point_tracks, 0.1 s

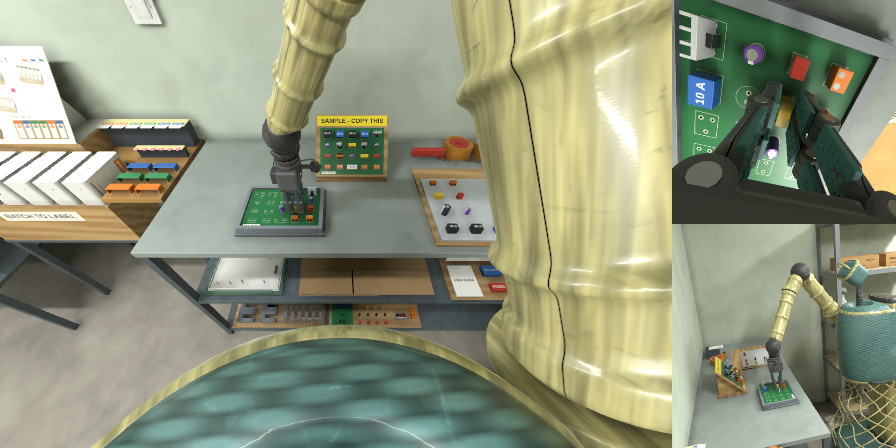R -122 -58 712, 1 65 76, -1 76 -65, 17. Base. Camera 554, 0 -65 -76
0: (288.5, 171.6, 0.621)
1: (295.5, 199.7, 0.724)
2: (294.1, 208.4, 0.699)
base: (0.000, 0.000, 0.000)

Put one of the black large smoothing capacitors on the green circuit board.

0: (287.7, 168.8, 0.614)
1: (294.9, 197.6, 0.717)
2: (293.4, 206.2, 0.692)
